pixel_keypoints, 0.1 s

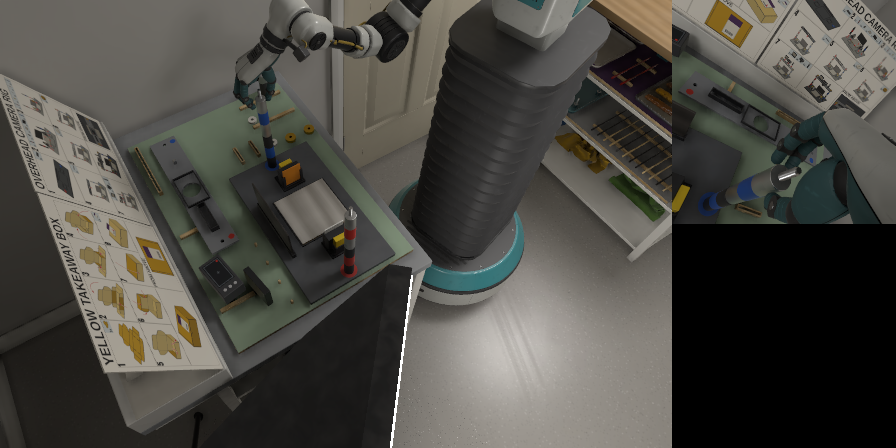R -184 -298 1212, 1 52 85, -90 37 -22, 27, tips 13 25 124, 24 67 125, 6 66 125, -10 43 56, -22 42 51. Base. Camera 1948, -1 -53 -85

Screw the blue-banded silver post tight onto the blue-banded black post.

R415254501429305505418323496t500500500i500500500m500500500r500499501l500499501 B500500500
